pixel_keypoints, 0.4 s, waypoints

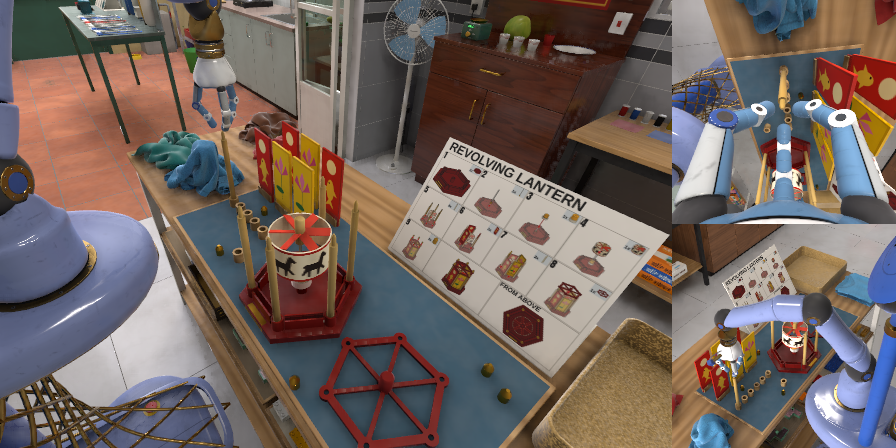R -275 -245 852, -4 79 62, 100 1 5, 25, tips 0 -21 147, 17 10 146, -18 10 147. Base. Camera 1396, 4 -79 -62

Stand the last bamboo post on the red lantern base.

R379297532377371529398371530t500502500i499499500m500500500 B500500500
